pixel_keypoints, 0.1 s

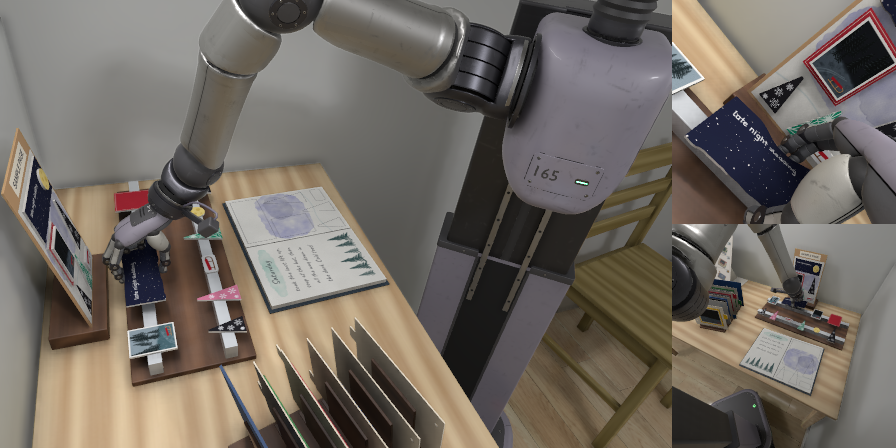R -299 72 792, -11 79 61, -93 14 -34, 44, tips 12 10 104, 20 68 105, 5 66 105, -9 34 51. Base. Camera 623, 11 -79 -61

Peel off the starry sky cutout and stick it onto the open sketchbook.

R295462488326552488285562490t500500500i500499500m500499500r500500500
